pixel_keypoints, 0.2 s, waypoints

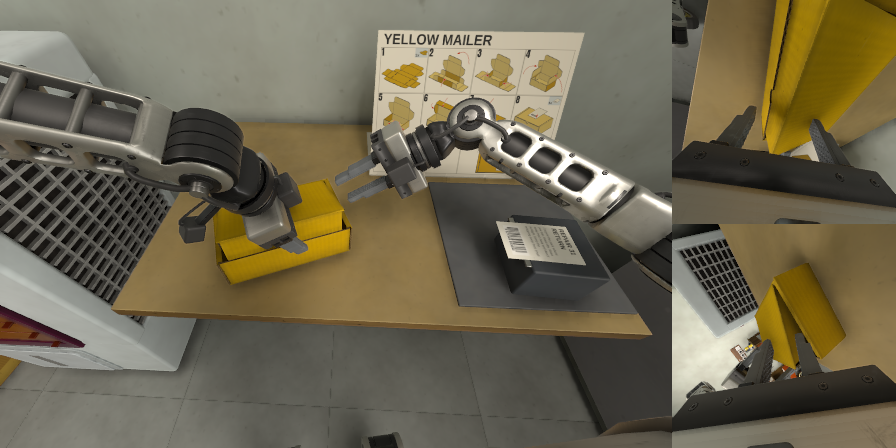R 22 -65 482, -84 38 38, 54 65 53, 32. L -71 0 445, 24 32 92, -33 -86 38, 75. Base. Head -6 50. Camera 443, 0 -64 -77

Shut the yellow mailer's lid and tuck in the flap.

R582385491510423497526453496 L420457524451477514466545504 B500500500 E500500
